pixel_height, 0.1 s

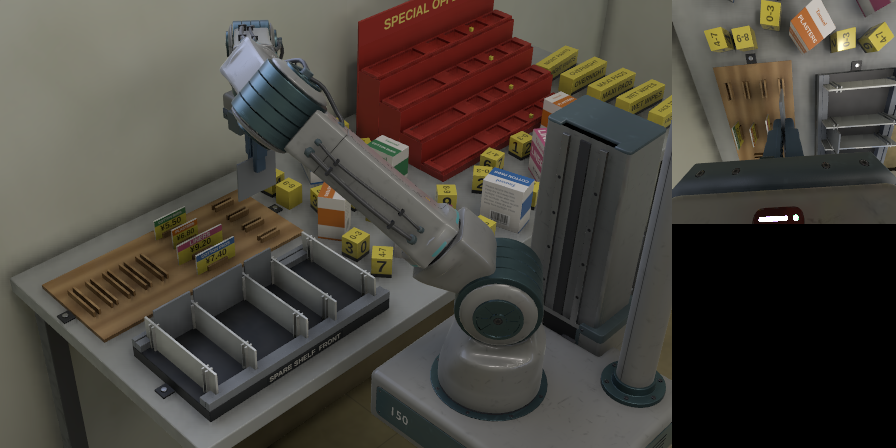R -131 943 1489, 0 100 1, 69 1 -72, 3. Base. Camera 1115, 0 58 81, 100 0 0

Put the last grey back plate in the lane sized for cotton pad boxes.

R272172182500500499497 B500500500
